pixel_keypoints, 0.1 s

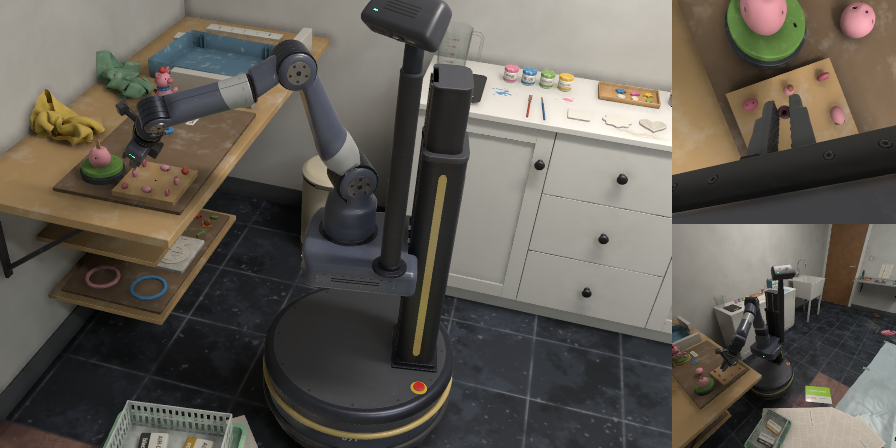R -502 -160 1925, -40 40 82, 36 -76 54, 14. Base. Camera 1095, 5 -82 -57

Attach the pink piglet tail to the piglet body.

R303370496293410498297398495 B500500500
